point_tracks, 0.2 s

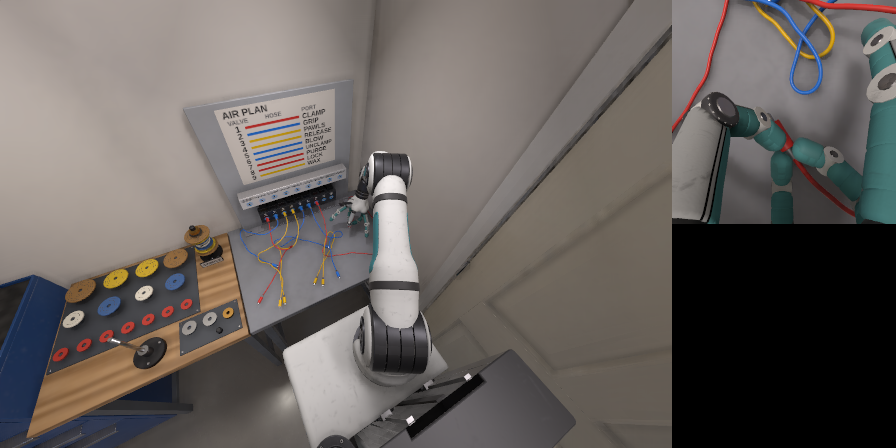R 70 2 1065, -28 82 49, 35 -39 85, 11, tips 0 -12 129, 90 -29 145, 10 10 132, -10 11 132, -90 -29 145. Base. Camera 880, 0 -64 -77
0: (358.0, 201.4, 1.006)
1: (348.7, 224.7, 1.052)
2: (350.7, 222.2, 1.078)
3: (0.000, -0.012, 0.129)
4: (0.090, -0.029, 0.145)
5: (0.010, 0.010, 0.132)
6: (-0.010, 0.011, 0.132)
7: (-0.090, -0.029, 0.145)
base: (0.000, 0.000, 0.000)

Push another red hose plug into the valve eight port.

0: (358.6, 202.3, 1.006)
1: (345.3, 222.6, 1.059)
2: (347.4, 221.6, 1.075)
4: (0.089, -0.029, 0.145)
5: (0.006, 0.008, 0.129)
6: (-0.006, 0.009, 0.129)
